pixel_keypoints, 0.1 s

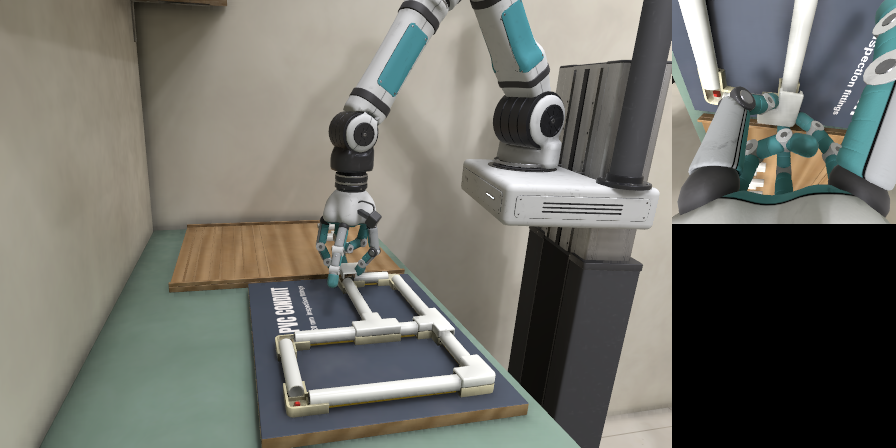R 23 79 879, -3 96 28, -84 -18 51, 30, tips 0 -23 147, 111 -36 130, 13 19 147, -14 19 147, 20 6 93. Base. Camera 387, 3 -96 -28

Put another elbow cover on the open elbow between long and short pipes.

R513468503519562506503557496t500507497i501500499m494495497r506493496l500500500 B500500500
